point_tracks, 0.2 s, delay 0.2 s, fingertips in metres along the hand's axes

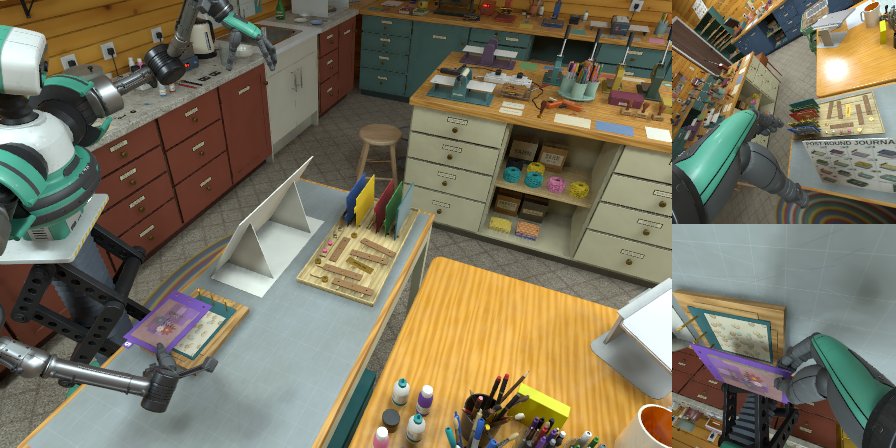R -418 301 1036, -49 -51 71, 1 81 59, 0, tips 15 40 124, 24 55 125, 7 55 125, -10 43 56, -22 42 51. L -235 -435 1195, -1 79 61, -100 4 -7, 96, tips 15 12 123, 21 -106 124, 4 -106 125, -13 -107 122, -28 -104 102. Base. Camera 977, 1 -79 -61
0: (171.3, 387.8, 0.950)
1: (159.1, 346.2, 1.030)
2: (161.2, 351.5, 1.042)
3 thumb: (0.015, 0.040, 0.124)
4 index: (0.024, 0.055, 0.125)
5 middle: (0.007, 0.055, 0.125)
6 ring: (-0.010, 0.043, 0.056)
7 little: (-0.022, 0.042, 0.051)
10: (244.8, 18.2, 1.122)
11: (228.5, 65.4, 1.191)
12: (271.0, 64.9, 1.199)
13 thumb: (0.015, 0.012, 0.123)
14 index: (0.021, -0.106, 0.124)
15 middle: (0.004, -0.106, 0.125)
16 ring: (-0.013, -0.107, 0.122)
17 little: (-0.028, -0.104, 0.102)
base: (0.000, 0.000, 0.000)

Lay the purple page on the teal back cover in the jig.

0: (186.3, 378.3, 0.973)
1: (172.8, 338.7, 1.052)
2: (174.7, 344.1, 1.064)
3 thumb: (0.022, 0.087, 0.091)
4 index: (0.018, 0.029, 0.110)
5 middle: (0.004, 0.031, 0.109)
6 ring: (-0.011, 0.042, 0.056)
7 little: (-0.022, 0.042, 0.050)
10: (244.6, 18.2, 1.121)
11: (228.4, 65.5, 1.191)
12: (270.9, 64.9, 1.199)
